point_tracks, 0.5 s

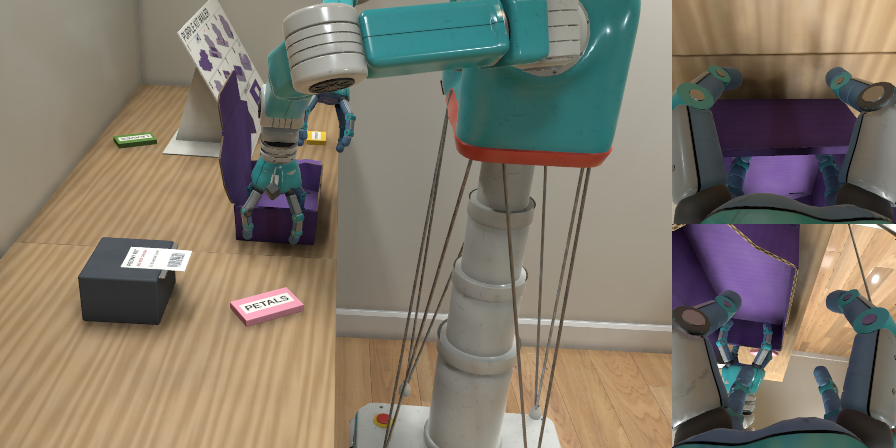R -25 -157 1444, -12 99 -6, 79 6 -62, 95, tips 0 -54 123, 54 0 124, 0 54 124, -54 0 123. L -109 0 1324, -11 87 48, -71 27 -65, 93, tips 0 53 123, 53 0 123, 0 -53 123, -53 0 123. Base. Camera 1433, 6 -89 -45
0: (329.3, 76.3, 1.452)
1: (298.3, 139.4, 1.480)
2: (345.8, 138.7, 1.409)
3: (0.000, -0.054, 0.123)
4: (0.054, 0.000, 0.124)
5: (0.000, 0.054, 0.124)
6: (-0.054, 0.000, 0.123)
10: (276.8, 159.4, 1.267)
11: (245.8, 232.2, 1.287)
12: (296.3, 214.6, 1.361)
13: (0.000, 0.053, 0.123)
14: (0.053, 0.000, 0.123)
15: (0.000, -0.053, 0.123)
16: (-0.053, 0.000, 0.123)
base: (0.000, 0.000, 0.000)

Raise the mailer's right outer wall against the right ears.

0: (327.2, 74.9, 1.453)
1: (296.7, 137.8, 1.486)
2: (343.6, 138.3, 1.414)
10: (275.8, 149.8, 1.260)
11: (245.0, 223.7, 1.279)
12: (297.0, 206.2, 1.353)
13: (0.000, 0.054, 0.123)
14: (0.054, 0.000, 0.123)
15: (0.000, -0.054, 0.123)
16: (-0.054, 0.000, 0.123)
